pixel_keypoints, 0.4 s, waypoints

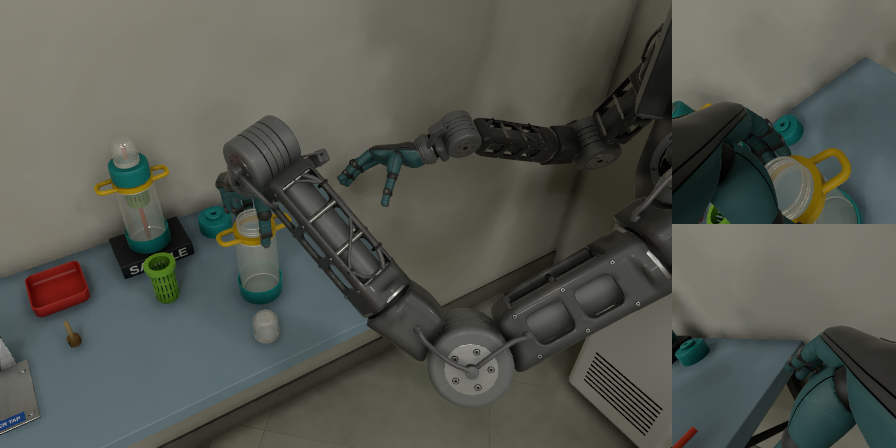R 58 -72 1175, -56 82 -7, -72 -45 53, 96, tips 15 -12 123, 21 106 124, 4 106 125, -13 107 122. L -130 1 899, 1 77 64, 51 55 -66, 66, tips 15 -6 124, 24 -86 125, 7 -87 125, -10 -43 56. Base. Camera 727, 0 -76 -65

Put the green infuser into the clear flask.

L407392489430516484404464495t500507500i500493500m500494500r500502506 B500500500
